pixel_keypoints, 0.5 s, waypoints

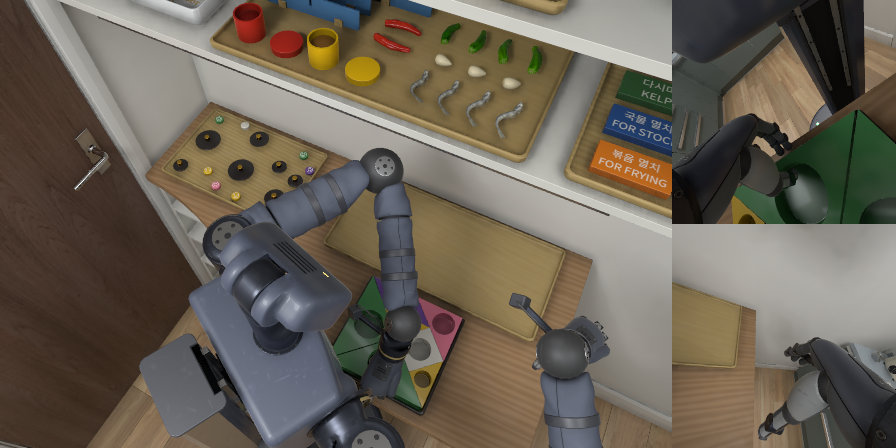R 425 233 970, 3 51 86, 84 -48 26, 96, tips 15 -12 123, 21 106 124, 4 106 125, -13 107 122, -28 104 102. L 87 359 1167, 9 43 90, 48 -81 34, 26, tips 15 -26 124, 24 -67 125, 7 -67 125, -10 -40 63, -22 -40 57. Base. Camera 2043, -3 -51 -86

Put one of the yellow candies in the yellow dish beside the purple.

R746649500700707500744657500t500500500 L536714475543712478533744476t500501500i500500500m500500500r500500503l500500502 B500500500
